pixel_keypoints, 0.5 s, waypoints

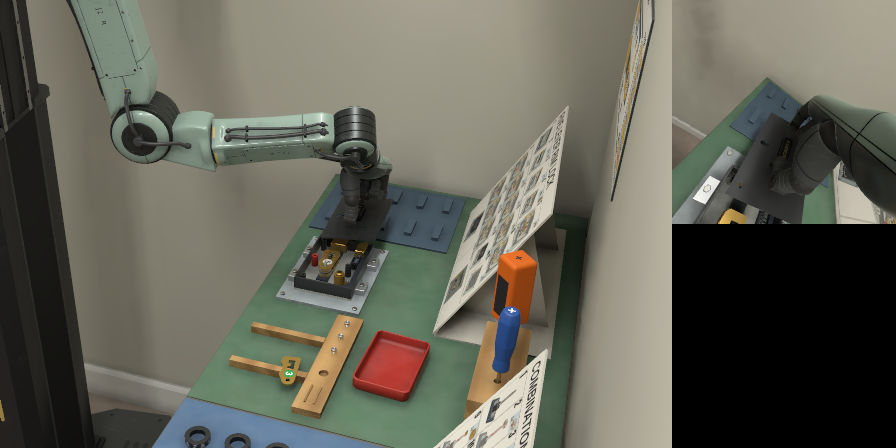R 41 -20 1654, -3 84 53, 30 -50 81, 23, tips 22 27 129, 23 84 131, 8 54 76, -13 52 67. Base. Camera 899, 4 -86 -52

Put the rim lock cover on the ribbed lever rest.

R538376549533461551536452543t501513495i502488495m500500500r500499500 B500500499
